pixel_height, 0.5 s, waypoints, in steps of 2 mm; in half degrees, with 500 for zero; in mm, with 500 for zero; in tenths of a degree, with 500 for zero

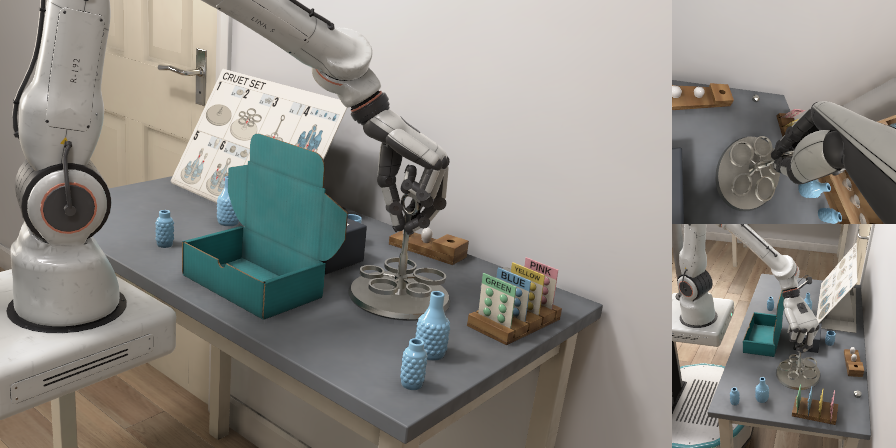R 154 445 1249, -1 100 -10, 100 1 1, 0, tips 20 55 177, 33 68 177, 9 73 177, -14 61 79, -32 59 72. Base. Camera 1388, 3 35 94, 100 -8 0

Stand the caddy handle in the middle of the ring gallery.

R405221471500537501500t502507498i499499500m500498499r500500501l501500500 B500500500
